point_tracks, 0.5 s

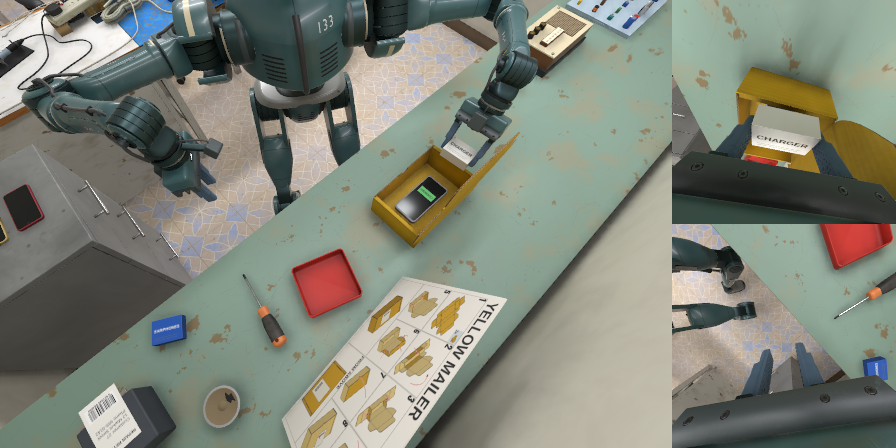R -271 -77 663, 16 37 92, 21 89 -40, 32. L 316 -182 792, -30 67 68, 73 62 -29, 74. Base. Camera 1576, -2 -40 -92
0: (172.8, 155.2, 0.553)
1: (207.8, 176.9, 0.673)
2: (209.0, 197.7, 0.653)
10: (488.4, 108.2, 0.711)
11: (474.3, 161.9, 0.778)
12: (443.3, 141.6, 0.806)
base: (0.000, 0.000, 0.000)

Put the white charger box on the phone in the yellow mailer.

0: (172.7, 155.3, 0.553)
1: (207.8, 176.9, 0.674)
2: (208.9, 197.8, 0.653)
10: (472.3, 127.8, 0.697)
11: (456.3, 180.3, 0.764)
12: (428.1, 157.9, 0.793)
